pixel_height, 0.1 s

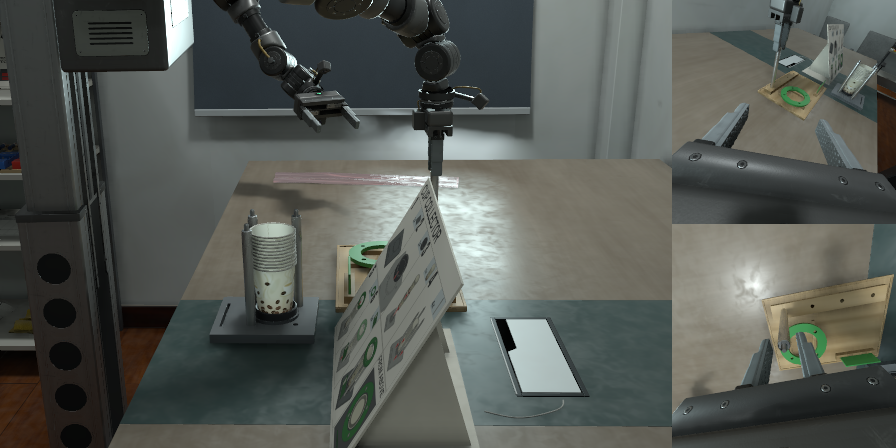R 190 433 1585, 0 100 0, 3 0 -100, 32. L -4 411 1882, 43 31 -85, -89 -2 -46, 88. Base. Camera 625, 0 33 94, 100 1 0

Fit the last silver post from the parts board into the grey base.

R434167190500500500500 L335124214 B500500500
